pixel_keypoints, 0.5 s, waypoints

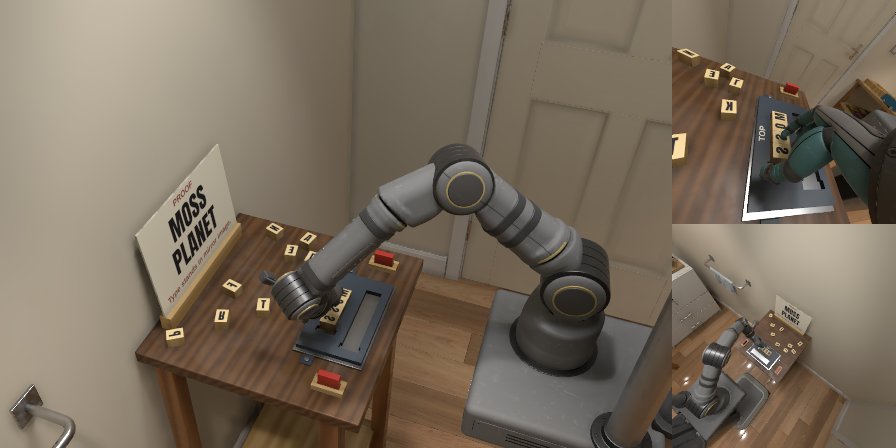R -33 164 1280, -22 56 80, 75 -43 51, 32, tips 13 9 104, 13 69 105, 6 36 62. Base. Camera 1021, 1 -75 -66

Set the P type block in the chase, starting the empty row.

R441566507438650487443616500t501500500i500500500m500500500 B500500500
